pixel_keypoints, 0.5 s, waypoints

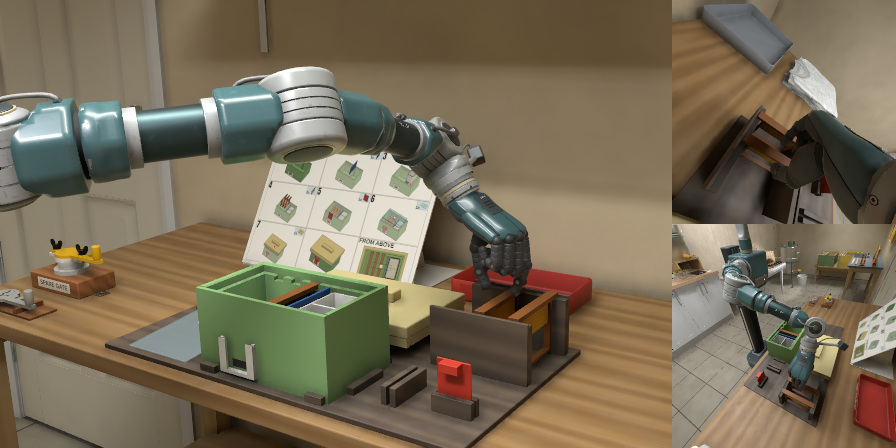R 240 87 1318, 4 97 25, 80 12 -59, 18, tips 15 24 124, 15 70 125, 6 43 74, -10 40 66, -22 39 60. Base. Camera 553, -4 -97 -25

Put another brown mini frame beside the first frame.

R663479500652595499673601501t500500500i500499499m500500500r500500500l500500500
